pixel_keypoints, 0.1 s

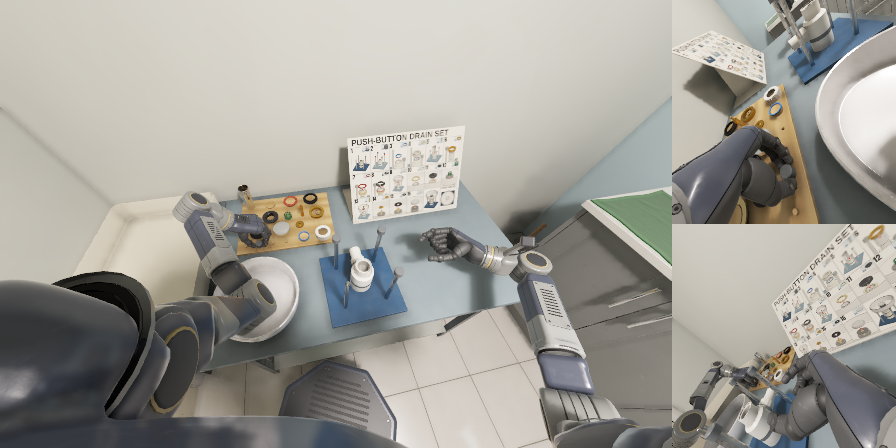R 247 64 603, -97 25 -2, -21 -77 61, 28, tips 15 17 124, 15 76 125, 7 44 74, -10 40 66, -22 39 59. L -262 66 760, 0 62 79, -93 28 -22, 18, tips 15 -30 125, 24 -62 126, 6 -63 126, -10 -40 66, -22 -39 59. Base. Head 13 52. Camera 664, 0 -62 -79

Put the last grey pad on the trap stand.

R632518500593543504587525496t500500501i500500500m500500500r500500500l500500500 L412494500420529503426526498t501488496i499504498m500505497r500500497l501500497 B500500500
